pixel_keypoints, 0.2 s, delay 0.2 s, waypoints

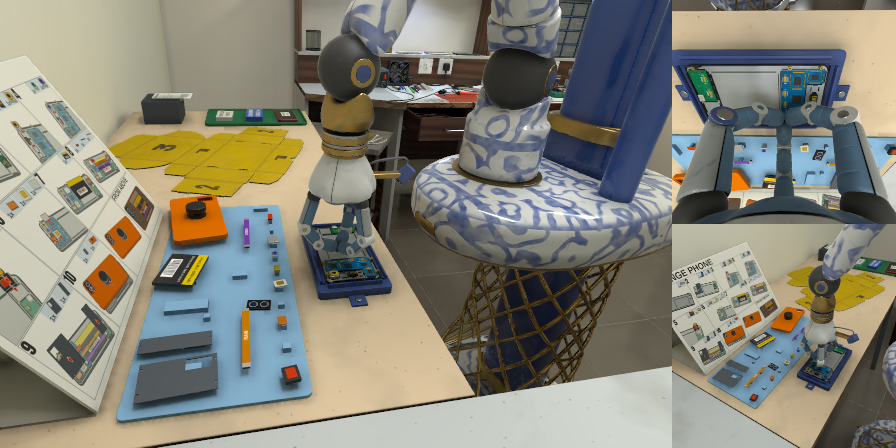R 4 37 611, -5 88 48, -31 44 -84, 4, tips 0 -9 133, 9 5 133, -9 5 133. Base. Camera 360, 5 -88 -47

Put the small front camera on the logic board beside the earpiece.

R530443461526554461522565466t500503498i496498497m504498497 B500500500
